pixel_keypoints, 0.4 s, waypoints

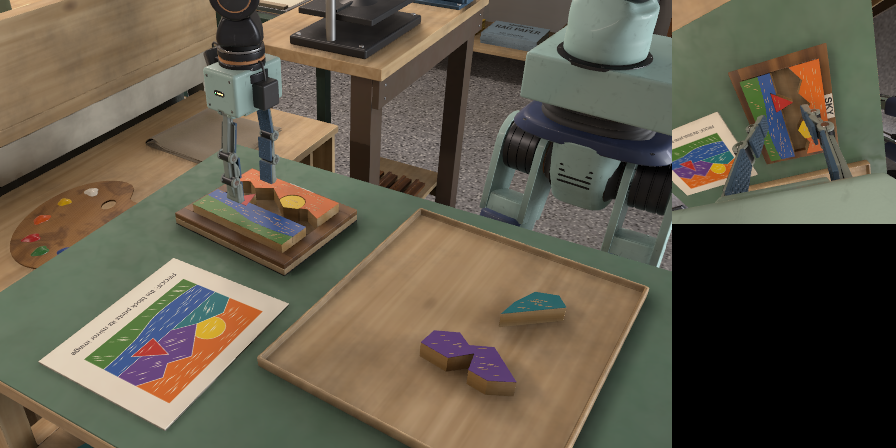R -127 -69 1039, 0 83 55, 60 -44 67, 59. Base. Camera 601, 0 -83 -56

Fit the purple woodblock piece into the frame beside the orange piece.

R479373391462511397500473401
